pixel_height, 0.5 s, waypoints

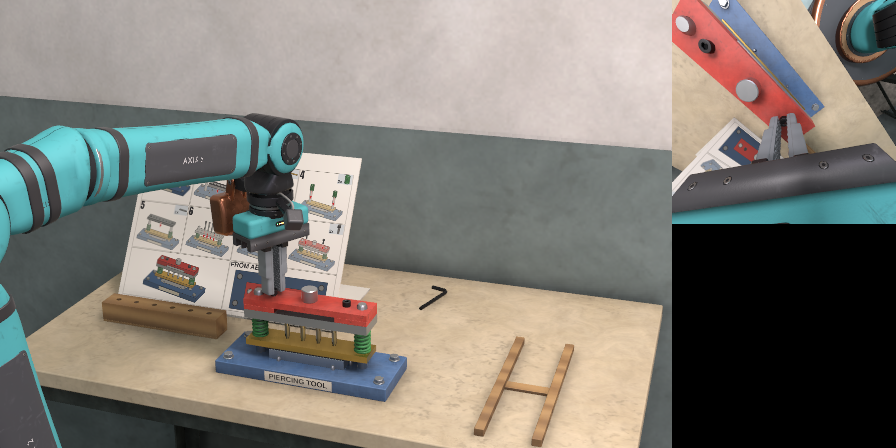R -105 636 1454, 0 100 0, -77 0 -64, 11. Camera 776, 0 35 94, 100 1 0

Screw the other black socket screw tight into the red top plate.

R272284139500643499489
